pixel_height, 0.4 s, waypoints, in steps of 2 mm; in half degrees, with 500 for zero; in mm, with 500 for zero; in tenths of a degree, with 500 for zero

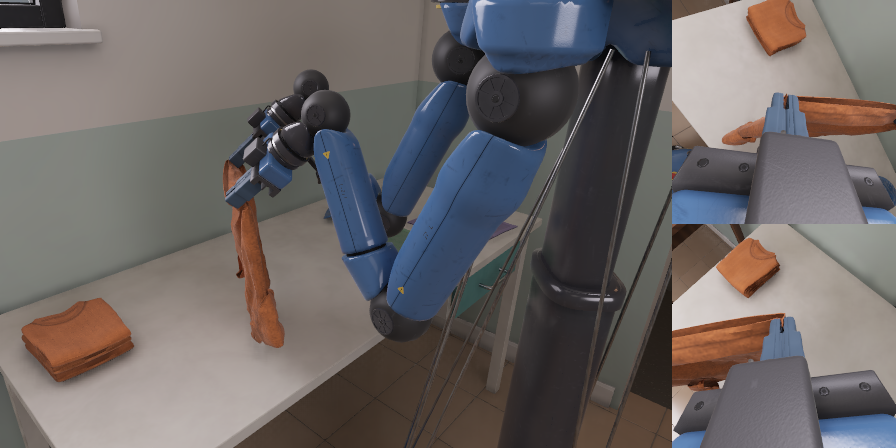R -211 305 1044, -72 68 -8, -17 -6 98, 2. L -168 302 802, -70 69 20, -6 -33 94, 4. Base. Camera 1484, 1 40 92, 100 -2 0

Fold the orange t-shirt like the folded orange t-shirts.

R230157598491512506498 L206197599488509509496 B500500500
